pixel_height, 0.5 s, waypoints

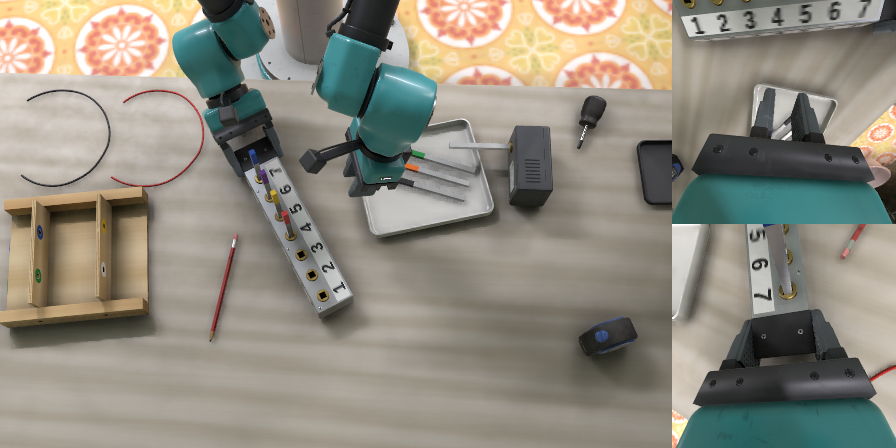R -166 1115 507, 37 59 -71, -89 0 -46, 60. L 1 1023 429, -27 95 -14, -22 8 97, 23. Camera 1140, -3 94 33, 100 3 0

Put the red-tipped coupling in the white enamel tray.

R256158024500500500490 L312204117490475555500
